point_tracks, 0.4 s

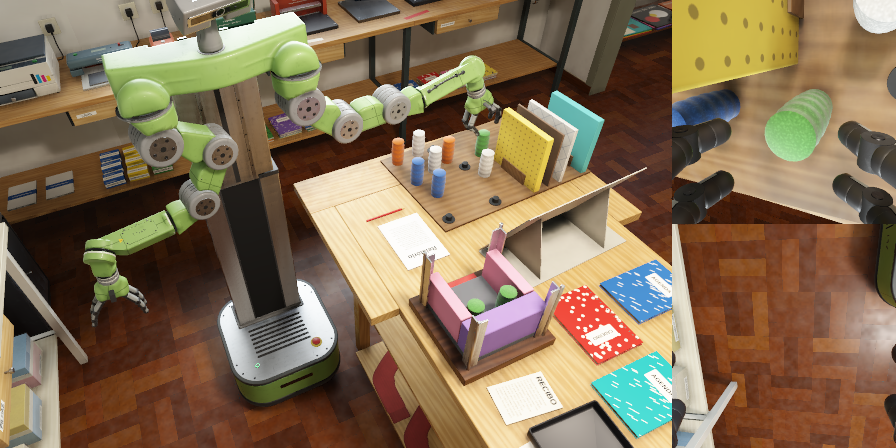R -667 272 1576, -6 76 65, 91 -22 34, 126, tips 18 -74 147, 18 74 147, -18 74 147, -18 -74 147. L 529 -358 1832, 37 56 74, -84 54 0, 64, tips 19 40 146, 18 -40 146, -18 -40 146, -18 40 146. Base. Camera 2070, -6 -71 -70
0: (110.0, 284.6, 1.498)
1: (93.3, 317.8, 1.551)
2: (143.4, 304.7, 1.601)
3: (0.018, -0.074, 0.147)
4: (0.018, 0.074, 0.147)
5: (-0.018, 0.074, 0.147)
6: (-0.018, -0.074, 0.147)
10: (477.2, 98.5, 1.743)
11: (472.7, 129.6, 1.833)
12: (492.4, 116.9, 1.832)
13: (0.019, 0.040, 0.146)
14: (0.018, -0.040, 0.146)
15: (-0.018, -0.040, 0.146)
16: (-0.018, 0.040, 0.146)
base: (0.000, 0.000, 0.000)

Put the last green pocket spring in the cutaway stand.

10: (477.3, 104.2, 1.762)
11: (474.2, 133.9, 1.851)
12: (491.0, 123.0, 1.851)
13: (0.019, 0.034, 0.146)
14: (0.018, -0.035, 0.146)
15: (-0.018, -0.035, 0.146)
16: (-0.018, 0.035, 0.146)
